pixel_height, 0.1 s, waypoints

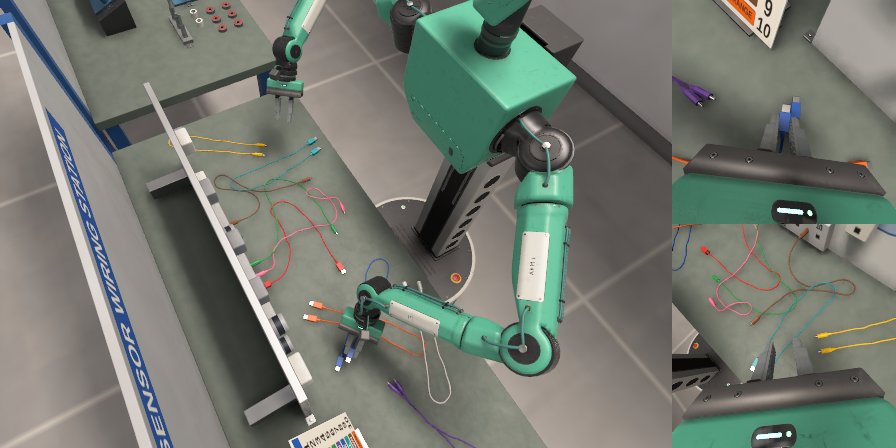R -138 1038 963, -8 82 -57, -99 0 15, 27. L 83 1167 239, -23 82 -52, -92 -1 40, 16. Base. Camera 1216, 3 88 48, 100 -3 0

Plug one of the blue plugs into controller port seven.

R283117179500501500500 L336325061500515500484 B500500500
